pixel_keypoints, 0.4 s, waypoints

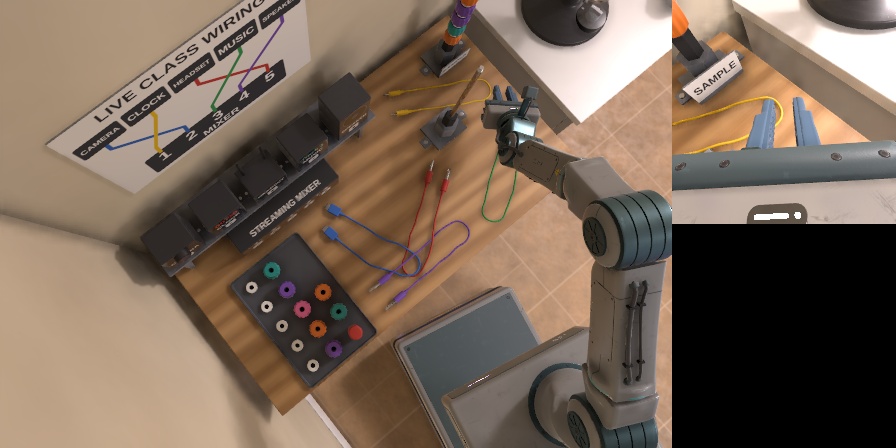R 383 -303 1188, 6 -71 70, 100 7 -2, 18. Camera 1206, 0 -15 -99

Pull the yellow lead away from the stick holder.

R671351521653306520669308520
